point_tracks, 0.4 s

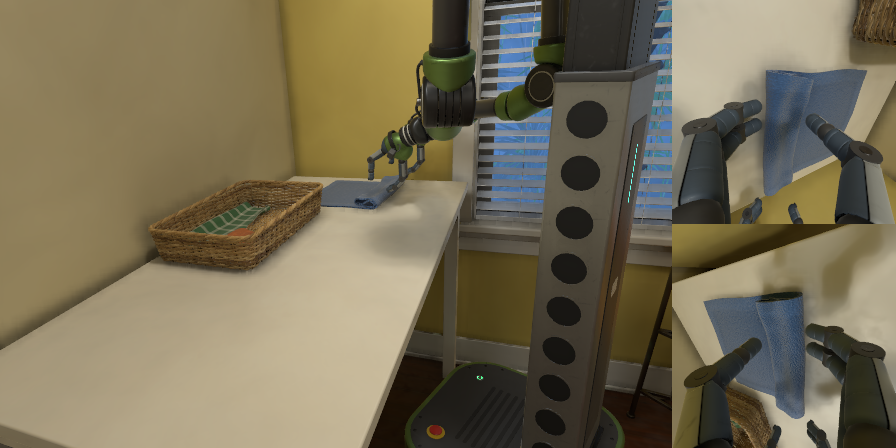R 215 -196 1515, -35 80 50, 84 50 -21, 49, tips 0 -34 145, 12 32 147, -12 32 147. L 134 -126 1350, -34 80 50, -84 -50 21, 48, tips 0 33 146, 12 -32 146, -12 -32 147. Base. Camera 1220, -7 -93 -35
0: (415.9, 131.0, 1.455)
1: (391.1, 158.8, 1.522)
2: (409.3, 168.5, 1.508)
3: (0.000, -0.034, 0.145)
4: (0.012, 0.032, 0.147)
5: (-0.012, 0.032, 0.147)
10: (397.4, 144.1, 1.291)
11: (370.7, 174.6, 1.358)
12: (390.7, 185.7, 1.343)
13: (0.000, 0.033, 0.146)
14: (0.012, -0.032, 0.146)
15: (-0.012, -0.032, 0.147)
base: (0.000, 0.000, 0.000)

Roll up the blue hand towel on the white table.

0: (419.9, 146.4, 1.468)
1: (393.7, 171.6, 1.536)
2: (411.1, 182.4, 1.523)
4: (0.012, 0.032, 0.146)
10: (401.5, 160.9, 1.302)
11: (373.2, 188.6, 1.370)
12: (392.4, 200.7, 1.358)
13: (0.000, 0.034, 0.145)
15: (-0.012, -0.032, 0.146)
